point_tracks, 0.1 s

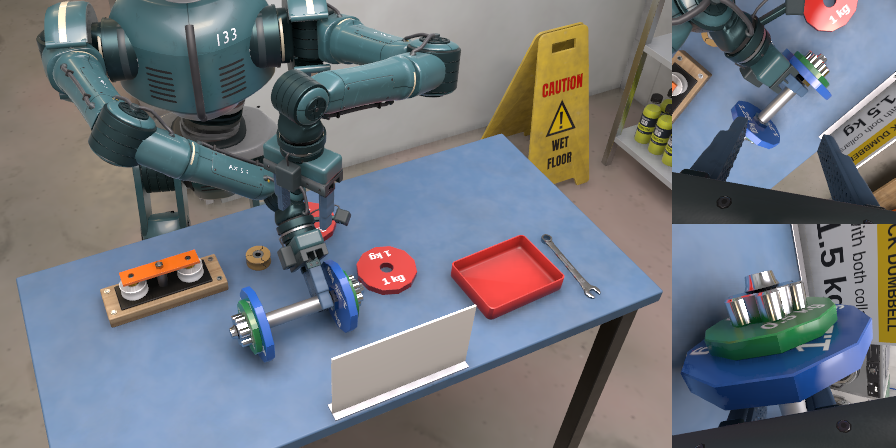R -22 137 1295, 34 93 -14, 25 -23 -94, 27. L -48 -20 1150, 0 72 70, 83 39 -40, 68. Base. Camera 1056, 0 -72 -69
0: (299.5, 237.6, 1.312)
1: (319.3, 304.0, 1.317)
2: (325.5, 300.4, 1.273)
10: (301.1, 148.5, 1.066)
11: (327.1, 220.9, 1.132)
12: (280.9, 198.9, 1.167)
base: (0.000, 0.000, 0.000)

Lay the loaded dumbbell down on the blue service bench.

0: (299.7, 236.4, 1.315)
1: (319.3, 303.1, 1.328)
2: (327.9, 297.5, 1.266)
10: (300.6, 147.2, 1.066)
11: (326.6, 219.7, 1.132)
12: (280.4, 197.9, 1.168)
